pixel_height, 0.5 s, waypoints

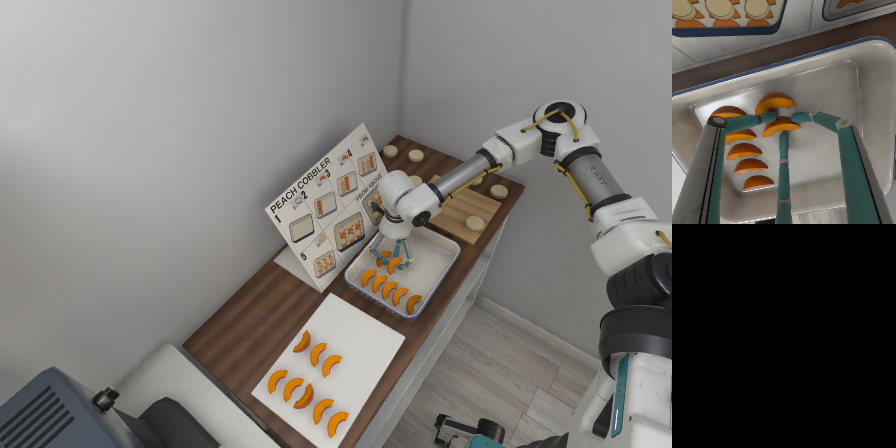R 97 971 655, 0 100 0, 99 0 14, 30, tips 0 -21 199, 16 10 199, -20 12 199. Base. Camera 989, -6 77 64, 100 7 0

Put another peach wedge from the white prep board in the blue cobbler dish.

R382264085500504500502t500499500i503501500m501500500 B500500500
